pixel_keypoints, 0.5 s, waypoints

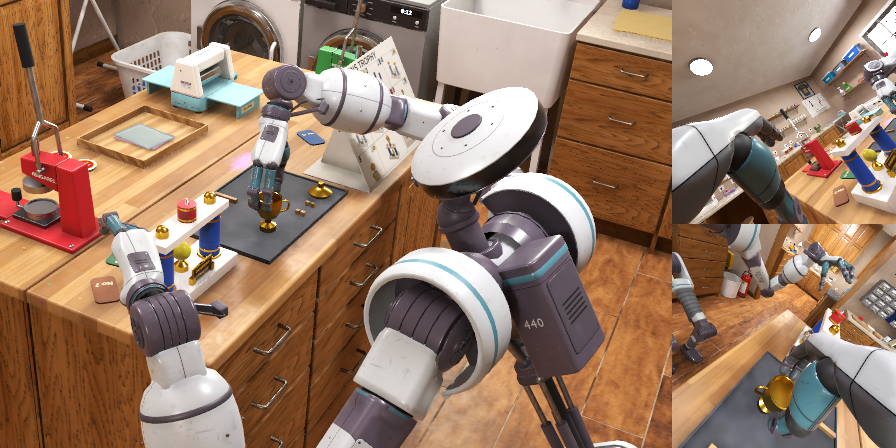R -150 -66 2040, -8 86 51, -31 47 -83, 67, tips 21 14 153, 34 101 155, 9 102 154. L -354 73 1518, -43 21 88, 27 96 -10, 119, tips 21 14 152, 30 -130 154, 6 -130 154. Base. Camera 1081, 8 -86 -51

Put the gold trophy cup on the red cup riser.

R435389502437452496428468508t501516500i500484500m500484500 L307545500i500500500m500500500 B500500500
